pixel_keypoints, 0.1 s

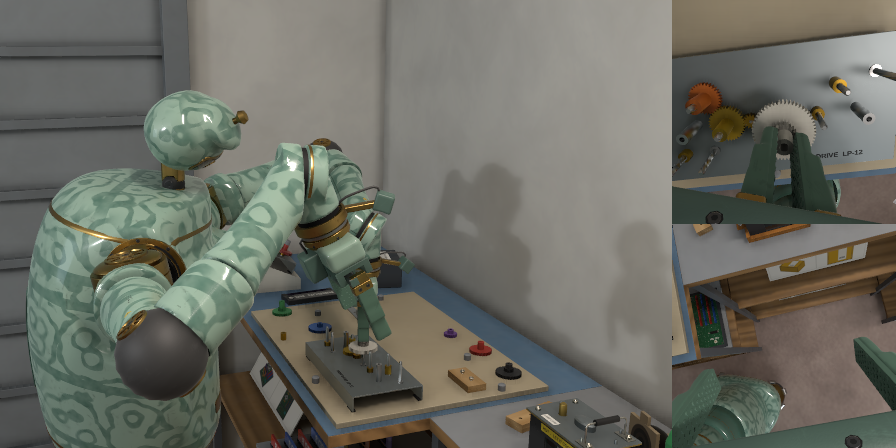R 36 118 1037, 38 85 35, 34 23 -91, 110. L 53 211 1513, 0 97 24, 1 24 -97, 13. Base. Camera 680, 0 -97 -24

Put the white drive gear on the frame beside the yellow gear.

R491517500 L526576501526667505526662497 B500500500
